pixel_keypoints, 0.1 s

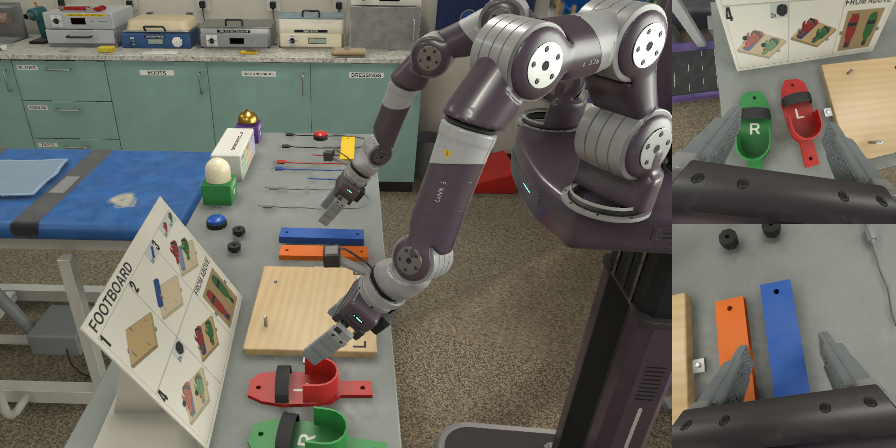R -26 -32 1466, -58 69 42, 5 -49 87, 77. L -15 170 857, -59 57 57, 36 -45 82, 94. Base. Camera 1571, 0 -87 -49

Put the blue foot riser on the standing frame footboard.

R515434501 L537604500
